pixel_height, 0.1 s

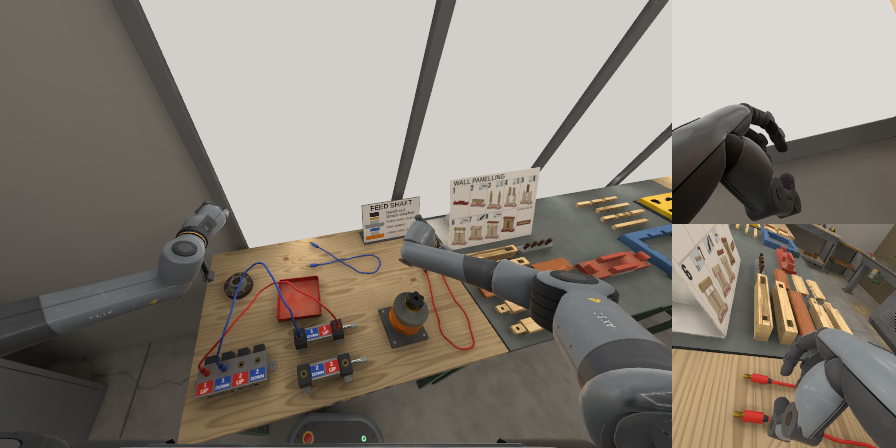R 366 690 483, 5 97 23, 97 1 -24, 14, tips 17 25 108, 26 68 109, 6 44 75, -13 40 67. L -380 450 466, -69 39 62, -60 19 -78, 14, tips 18 -25 108, 26 -68 109, 6 -44 75, -13 -40 67. Base. Camera 771, 0 71 70, 100 0 0

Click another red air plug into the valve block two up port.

R431265057499499500501t500500500i500500500m500500500r500500500 L204217320500500500501t500500500i500500500m500500500r500500499 B500500500
